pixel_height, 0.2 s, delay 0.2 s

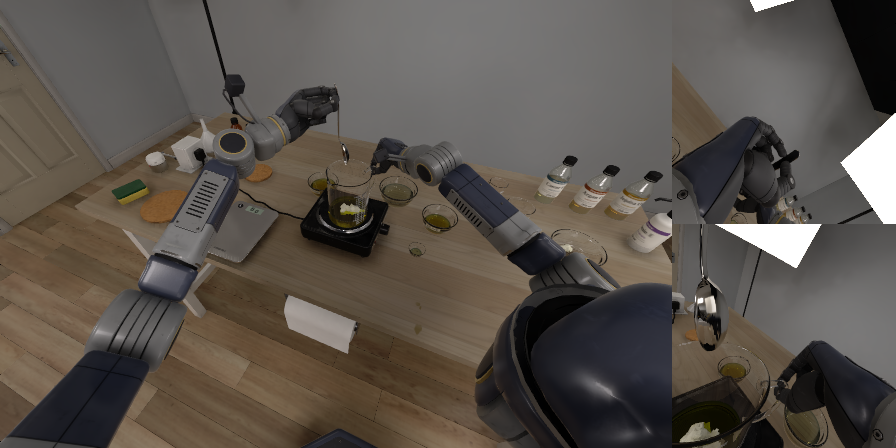R 103 430 622, -35 87 35, -7 -40 91, 0, tips 15 38 124, 17 51 125, 6 45 64, -10 43 57, -22 42 52. L 9 216 556, 98 -15 13, 13 0 -99, 1, tips 18 -34 107, 19 -55 108, 6 -45 67, -10 -41 60, -21 -40 54. Camera 631, 0 72 69, 100 0 0

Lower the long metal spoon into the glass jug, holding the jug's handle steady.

R373167201t502508498i501492497m500500500r500500500l500500499 L339096415500500500499t500496498i501505497m500500500r501500500l500500500
